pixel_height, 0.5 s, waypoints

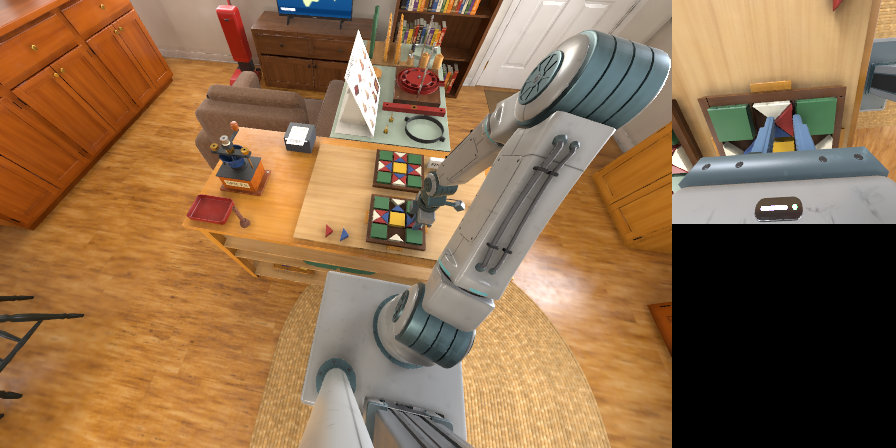R 288 707 394, 0 100 0, -17 0 -99, 26. Base. Camera 757, 0 88 48, 100 0 0

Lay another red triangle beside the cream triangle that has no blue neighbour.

R415222049500500500515 B500500500
